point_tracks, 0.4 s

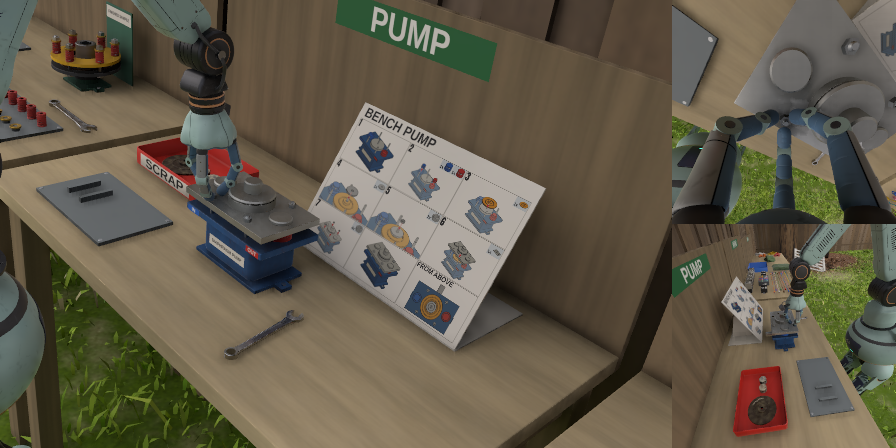R -219 -62 1353, -3 88 48, 77 32 -55, 15, tips 0 -15 146, 14 8 147, -14 8 146. Base. Camera 758, 12 -87 -48
0: (207.3, 124.3, 1.296)
1: (204.3, 185.2, 1.363)
2: (217.8, 191.1, 1.344)
3: (0.000, -0.015, 0.146)
4: (0.014, 0.008, 0.147)
5: (-0.014, 0.008, 0.146)
base: (0.000, 0.000, 0.000)

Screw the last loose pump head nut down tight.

0: (207.9, 126.0, 1.298)
1: (206.5, 187.5, 1.362)
2: (216.4, 192.1, 1.347)
3: (0.000, -0.011, 0.146)
4: (0.010, 0.006, 0.147)
5: (-0.010, 0.005, 0.146)
